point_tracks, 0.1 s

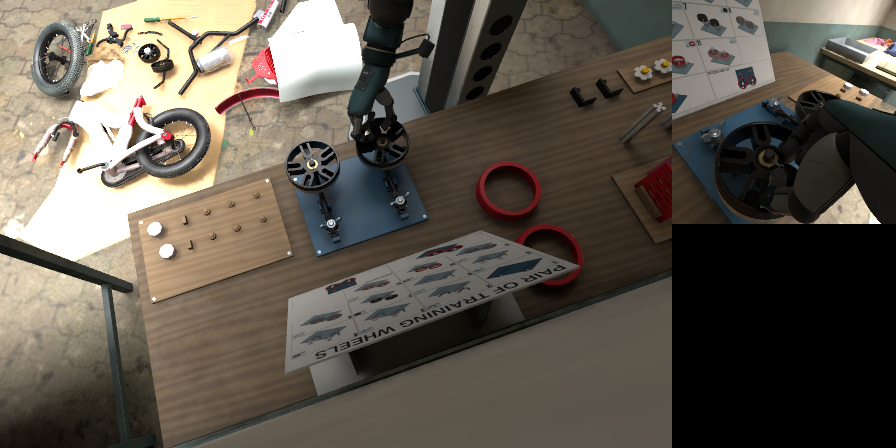R 87 -180 832, 35 63 70, -78 61 -16, 10, tips 18 29 106, 18 65 108, 6 43 73. Base. Camera 825, -7 -34 -94
0: (359.7, 83.6, 0.749)
1: (383.4, 130.3, 0.834)
2: (372.2, 138.8, 0.830)
3: (0.018, 0.029, 0.106)
4: (0.018, 0.065, 0.108)
5: (0.006, 0.043, 0.073)
base: (0.000, 0.000, 0.000)

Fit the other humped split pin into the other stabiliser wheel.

0: (360.9, 81.4, 0.736)
1: (384.2, 126.5, 0.828)
2: (370.8, 137.7, 0.820)
3: (0.017, 0.024, 0.108)
4: (0.017, 0.070, 0.108)
5: (0.006, 0.044, 0.074)
